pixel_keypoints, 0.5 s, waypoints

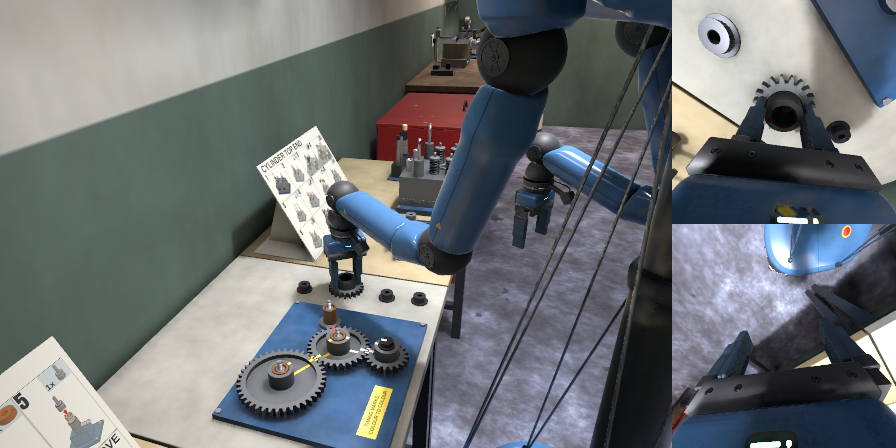R 482 29 1260, 4 90 43, -76 31 -57, 94. L 25 139 1256, 4 90 43, -96 15 -22, 48. Base. Camera 697, -4 -90 -43

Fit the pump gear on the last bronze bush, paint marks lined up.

R698449500 L506502488499570492518567484 B500500500
